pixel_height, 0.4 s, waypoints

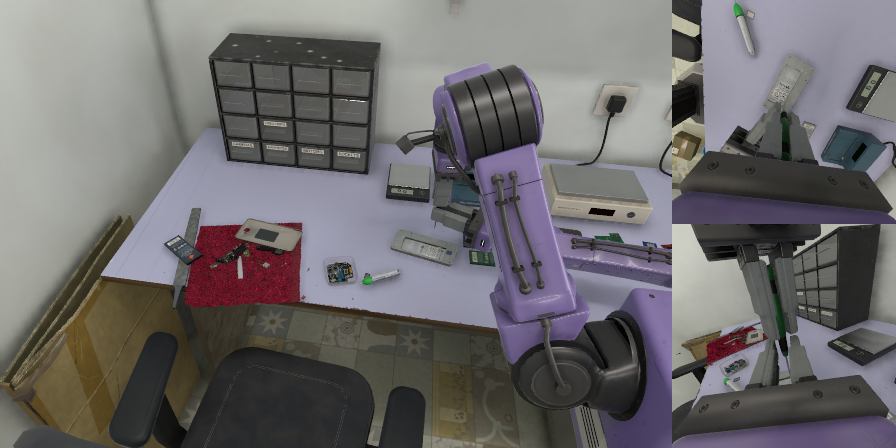R 218 637 749, -85 0 52, 52 0 85, 19. L 214 603 751, 0 100 0, 8 0 100, 13. Camera 756, 0 67 74, 100 0 0

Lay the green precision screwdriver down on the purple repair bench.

R439210119500500500481 L439196153500500500517
